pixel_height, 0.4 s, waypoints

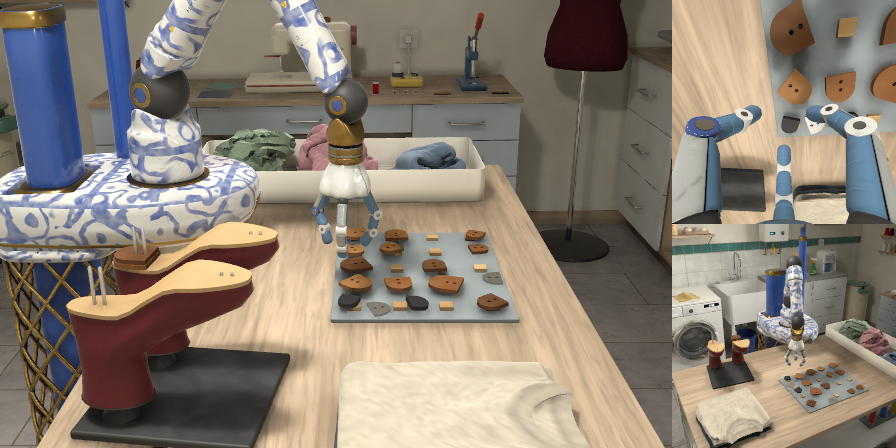R 6 526 1288, -2 100 0, 80 2 -60, 58, tips 0 -37 147, 32 19 146, -32 19 146. Base. Camera 637, -1 36 93, 100 2 0

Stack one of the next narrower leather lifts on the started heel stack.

R357266054500517498501t500500500i500500500m500500500 B500500500
